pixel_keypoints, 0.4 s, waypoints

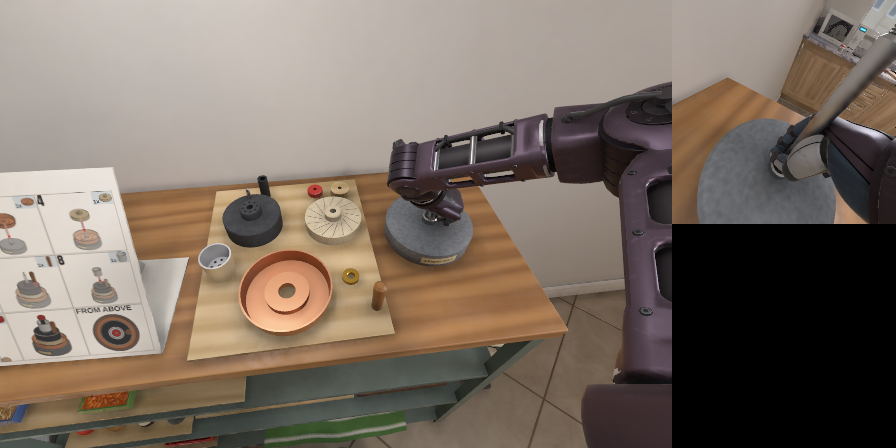R 195 -22 643, -6 41 91, 100 -3 9, 0, tips 24 40 99, 20 49 104, 5 55 105, -8 36 47, -18 35 43. Base. Camera 528, 0 -66 -75

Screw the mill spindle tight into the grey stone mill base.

R617439495587487494599486496t500496500i500505500m499505499r500500500l500500500 B500500500
